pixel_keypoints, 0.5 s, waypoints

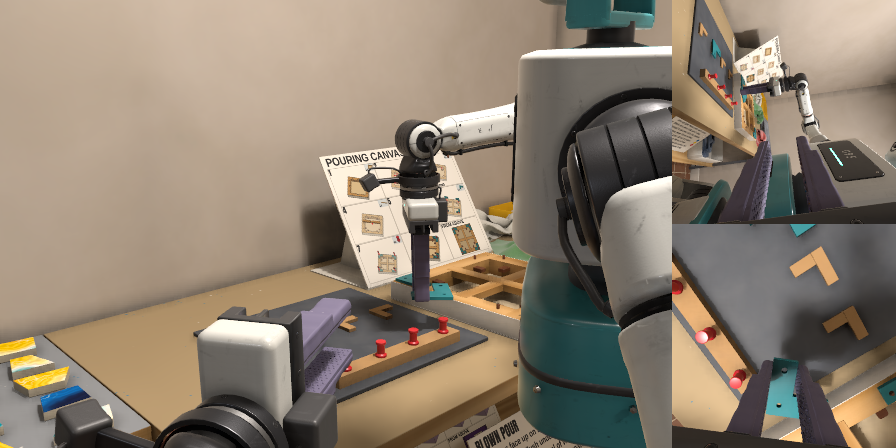R 145 114 1171, 5 97 24, 1 -24 97, 27. L -2 87 539, 32 -23 92, -3 -97 -23, 30. Base. Camera 458, -2 -97 -23

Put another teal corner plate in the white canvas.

R634493506632597518636592493 L435771501495619500497708500 B500500500
